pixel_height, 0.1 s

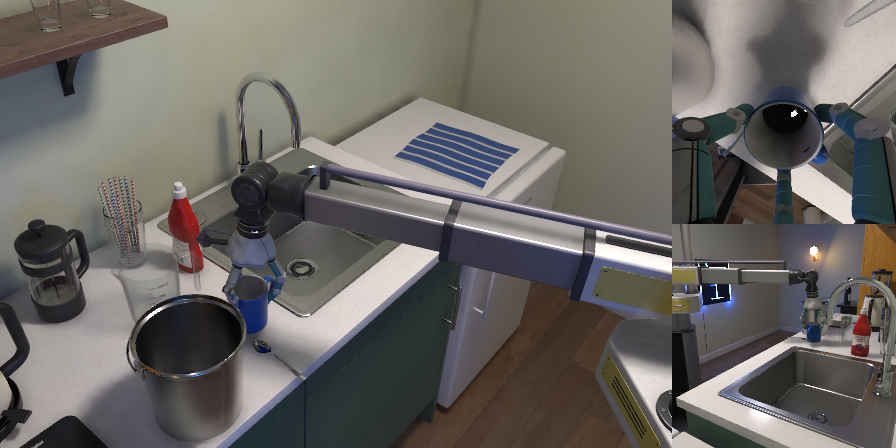R -153 873 960, -11 99 -4, 49 9 87, 72, tips 0 -43 146, 37 22 146, -39 23 146. Camera 973, 2 59 81, 100 -3 0

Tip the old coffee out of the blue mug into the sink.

R246281125500500500485t500524494i472484489m528483491
